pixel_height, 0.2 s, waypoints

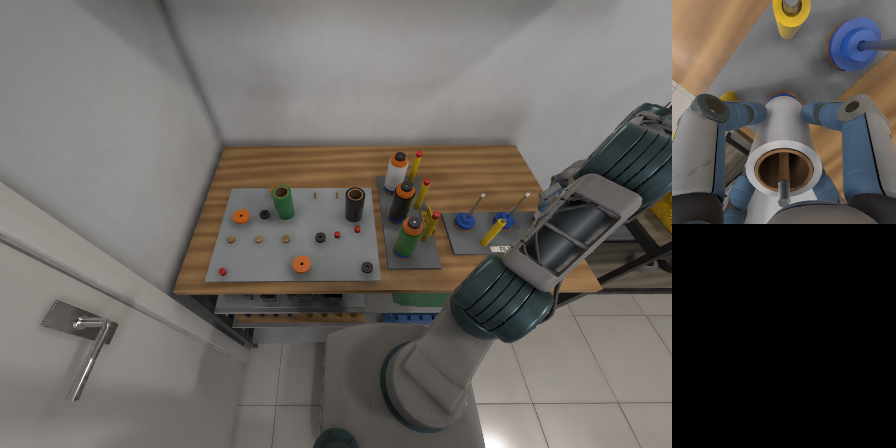R 634 595 476, 0 100 0, 1 0 100, 55, tips 0 -37 157, 37 0 158, 0 37 158, -37 0 158. Base. Head 2 55. Camera 687, 0 82 57, 100 0 0

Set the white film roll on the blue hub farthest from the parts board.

R560203105500500500511t500491500i509500500m500509500r491500500 B500500500
